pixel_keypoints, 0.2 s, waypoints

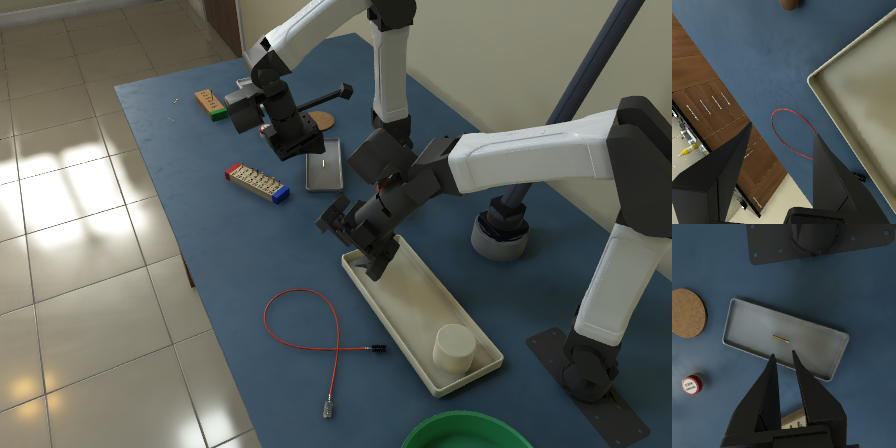R -36 -167 1140, 22 53 82, 51 66 -56, 21. L 12 35 885, -60 57 56, 71 70 5, 75. Camera 1530, 0 -73 -69

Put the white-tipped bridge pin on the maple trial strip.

R473332502480379503491391510 L553466500
